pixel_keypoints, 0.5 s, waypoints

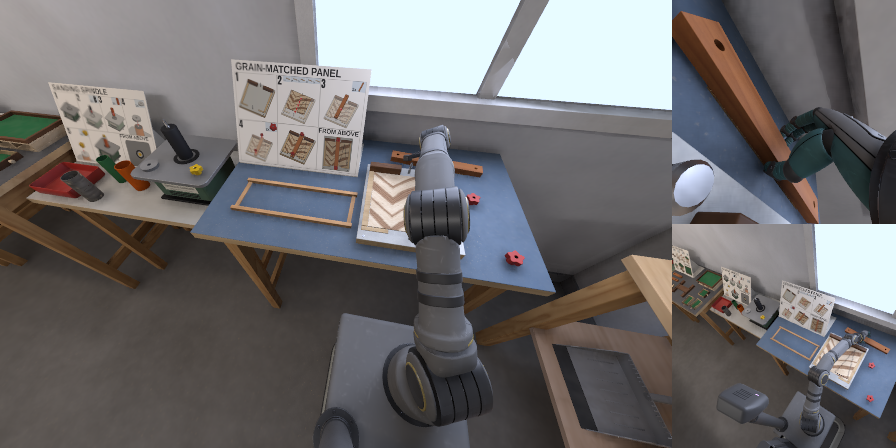R 341 -213 771, 37 49 79, 29 -87 41, 31, tips 13 17 104, 20 60 105, 5 61 105. Base. Camera 1371, 0 -59 -80

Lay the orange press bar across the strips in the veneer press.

R606341380606398399606385394t503526492i499485496m499487496 B500500500
